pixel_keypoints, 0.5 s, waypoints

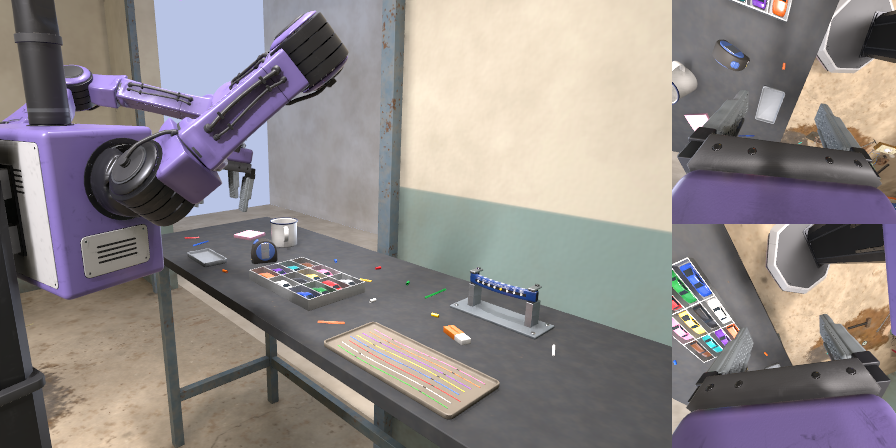R -246 -44 1012, -19 97 15, -84 -8 -53, 94. L -309 -73 1239, 0 97 24, -69 17 -70, 94. Base. Camera 434, 0 -97 -24

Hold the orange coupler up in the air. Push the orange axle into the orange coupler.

R449391459455470495431484447 L378387500362461500399453500 B500500500
